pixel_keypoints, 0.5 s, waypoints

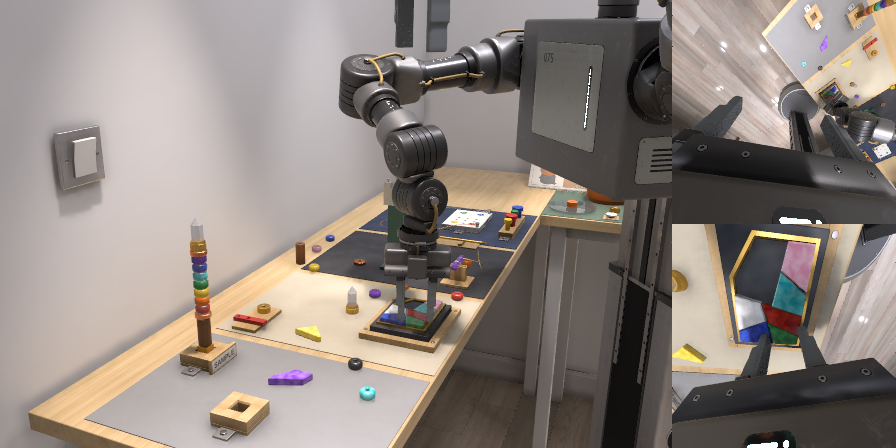R 139 156 1170, 0 97 24, 99 3 -11, 38. L 94 -209 757, 1 96 30, -18 -29 94, 110. Base. Camera 542, -1 -96 -29

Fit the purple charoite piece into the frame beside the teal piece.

R578511500 L572118527570260501569268553
